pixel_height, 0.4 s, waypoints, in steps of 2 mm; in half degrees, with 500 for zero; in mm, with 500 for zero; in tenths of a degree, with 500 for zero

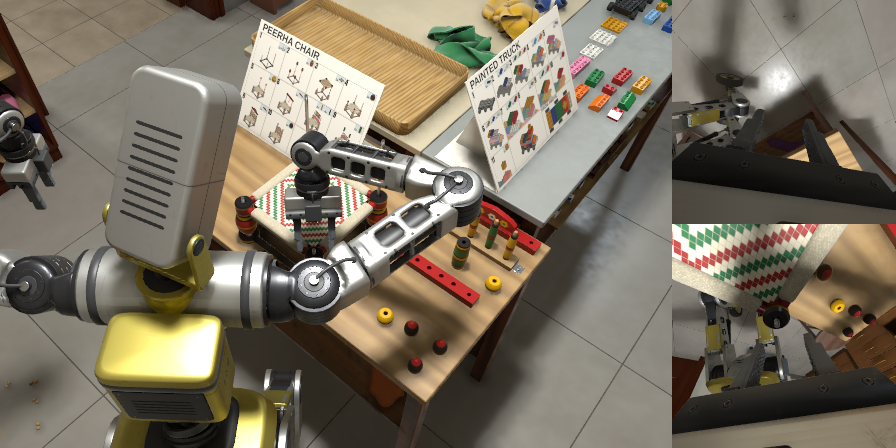R -40 996 738, 3 93 -36, 100 -2 4, 54. L -616 957 843, 0 100 0, -1 0 100, 54. Base. Camera 1899, 0 78 62, 100 0 0

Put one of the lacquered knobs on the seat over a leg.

R309239452500494500500 L047190471500500500500 B500500468
